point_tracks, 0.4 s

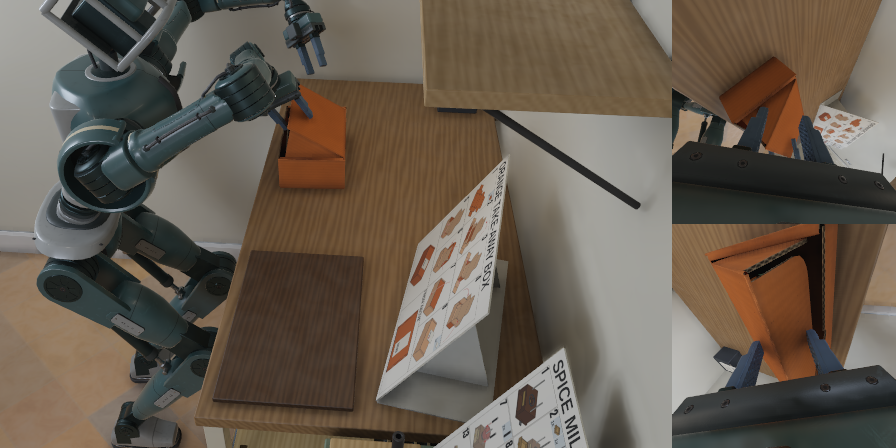R -95 -252 1622, 46 50 73, -88 35 32, 58. L -52 -408 1751, 33 95 -2, 64 -24 -73, 42. Base. Camera 968, 1 -77 -63
0: (268.2, 85.0, 1.534)
1: (309.3, 110.8, 1.609)
2: (281.2, 124.0, 1.634)
10: (299.8, 21.2, 1.753)
11: (322.3, 59.9, 1.728)
12: (307.5, 69.7, 1.773)
base: (0.000, 0.000, 0.000)

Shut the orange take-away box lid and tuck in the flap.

0: (273.8, 86.5, 1.535)
1: (308.5, 119.0, 1.622)
2: (268.5, 126.6, 1.638)
10: (310.1, 17.4, 1.777)
11: (336.1, 54.7, 1.764)
12: (325.2, 62.7, 1.796)
